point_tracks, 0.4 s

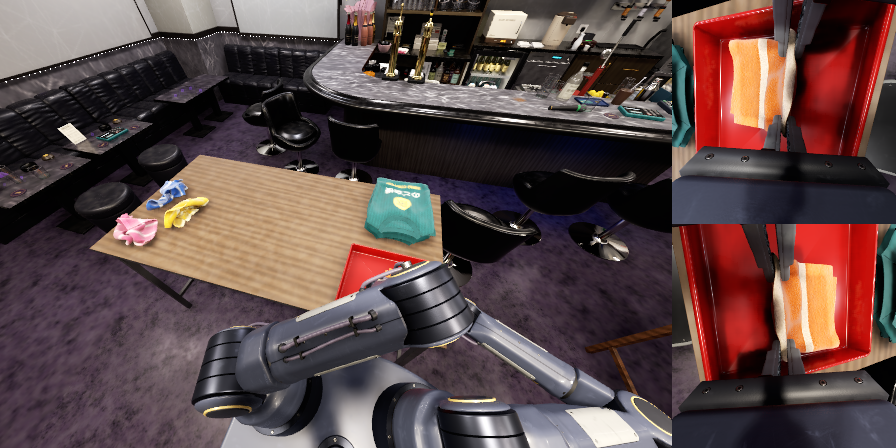R 286 276 784, -13 21 97, 22 -95 24, 8. L 188 257 800, 34 30 89, -22 95 -24, 8. Base. Camera 821, 0 -65 -76
0: (436.3, 307.1, 0.668)
1: (416.2, 306.0, 0.781)
2: (417.3, 297.7, 0.787)
10: (382.6, 294.2, 0.693)
11: (386.9, 298.9, 0.797)
12: (388.2, 290.9, 0.803)
base: (0.000, 0.000, 0.000)

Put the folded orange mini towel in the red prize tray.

0: (436.4, 307.6, 0.666)
1: (415.9, 308.8, 0.778)
2: (417.6, 296.0, 0.788)
10: (382.5, 294.7, 0.691)
11: (386.5, 301.8, 0.793)
12: (388.4, 289.5, 0.803)
